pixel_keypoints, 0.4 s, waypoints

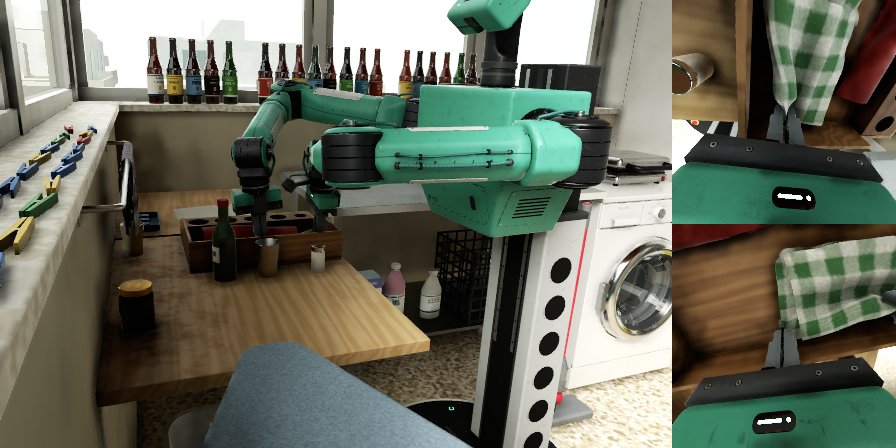R -180 35 1249, 6 95 32, 94 -16 31, 2. L -45 24 1317, -9 89 44, -33 -44 83, 4. Camera 450, 3 -96 -28

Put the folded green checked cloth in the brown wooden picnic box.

R420465500420537499431534501 L485460501481523497483527501
